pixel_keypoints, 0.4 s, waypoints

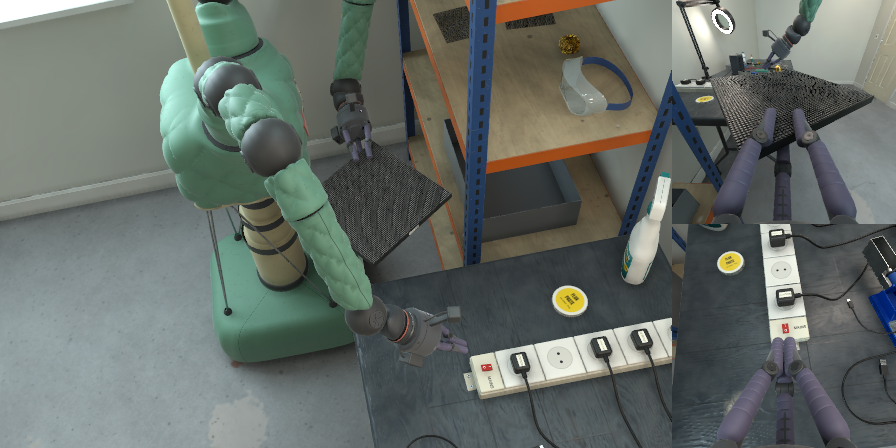R 247 244 1447, 79 33 52, 35 44 -82, 2. L 64 -157 1736, 16 78 -61, -92 -11 -38, 24. Camera 1474, -12 -59 -80

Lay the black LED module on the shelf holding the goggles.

R578659500621678498624686501 L505254519517294520524295516
